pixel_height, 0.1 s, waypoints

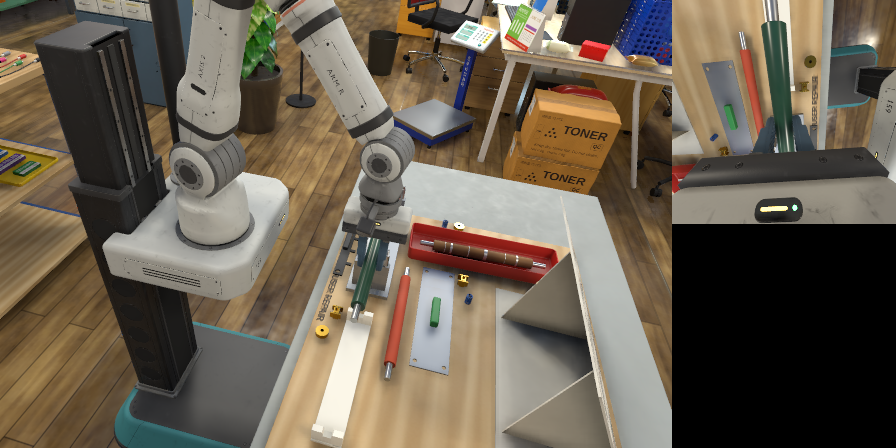R 107 576 609, 1 100 -1, -97 1 25, 24. Base. Camera 733, 5 63 78, 100 -7 0

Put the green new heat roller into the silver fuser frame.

R370248157501500500476 B500500500
